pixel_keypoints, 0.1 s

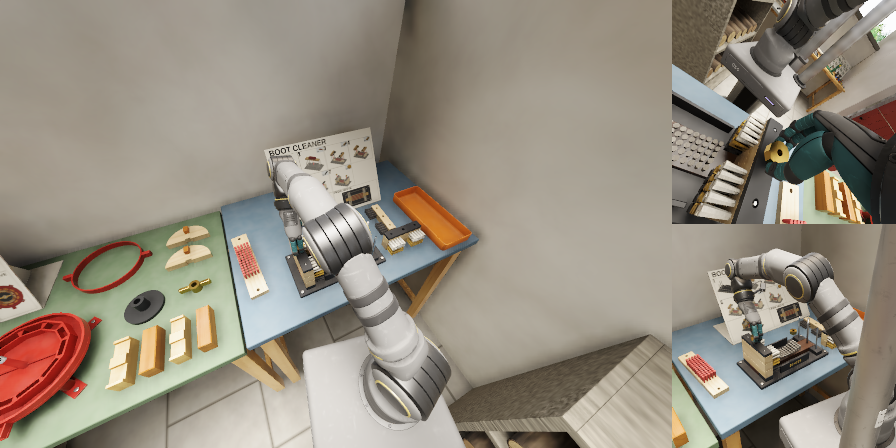R -107 63 636, -1 68 73, 17 72 -67, 23, tips 12 21 104, 20 57 105, 4 55 104. Base. Camera 657, 0 -68 -74

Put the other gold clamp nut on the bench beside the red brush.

R456486497461525490462536506t502520495i499489497m500492497 B500500500
